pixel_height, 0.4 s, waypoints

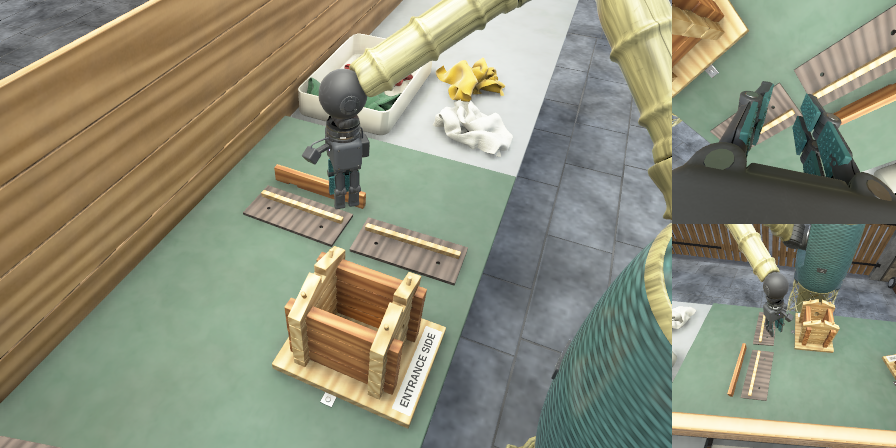R 11 703 807, 1 100 0, -25 1 97, 37. Base. Camera 880, -1 70 71, 100 1 0

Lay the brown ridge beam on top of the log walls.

R325171129501552500500 B500500500
